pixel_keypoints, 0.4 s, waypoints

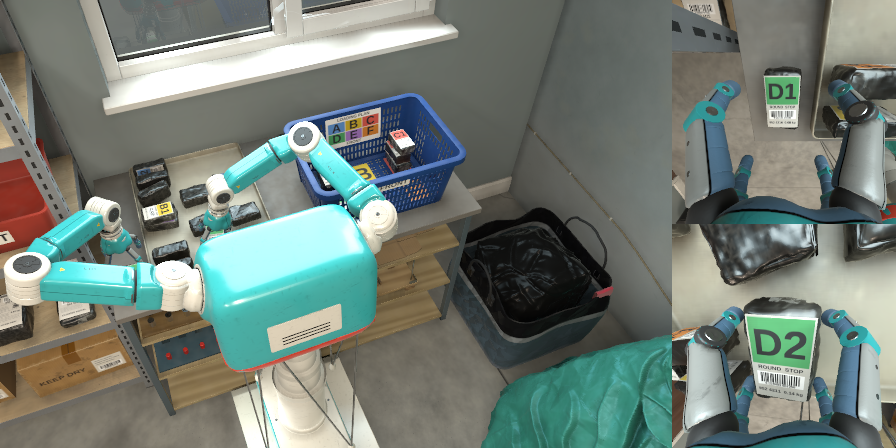R -378 45 1811, -20 67 71, 81 52 -26, 110, tips 0 -62 124, 59 0 124, 0 61 124, -57 0 124. L -622 109 1691, 0 67 74, 41 -68 61, 118, tips 0 66 123, 65 0 123, 0 -66 123, -65 0 123. Base. Camera 1447, 0 -67 -75

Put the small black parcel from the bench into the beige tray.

R412431478395461477424487480t500512501i480500500m500478501r520500500 L278514500305528502273582499t500500500i500500500m500500500r500500500
